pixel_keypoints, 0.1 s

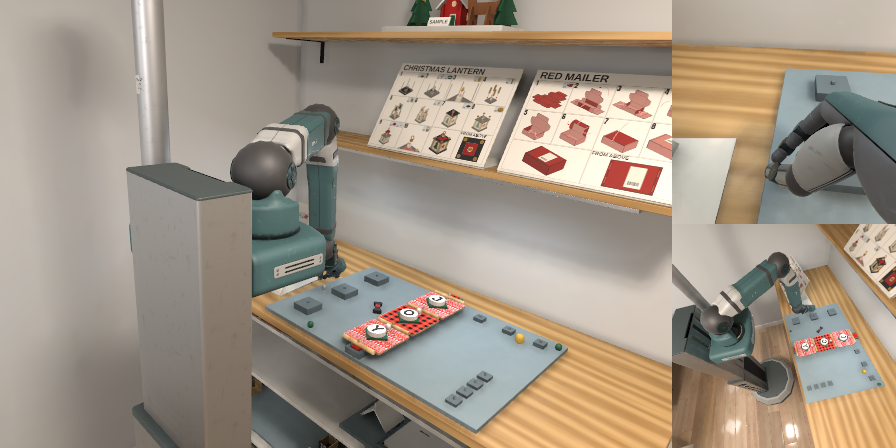R -40 169 1605, -45 57 69, 84 -1 55, 0, tips 15 37 123, 16 55 125, 6 44 73. Base. Camera 1582, 5 -95 -30

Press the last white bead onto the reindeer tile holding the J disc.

R503548500484577500489577500t500502499i500499500m500500499 B500500500
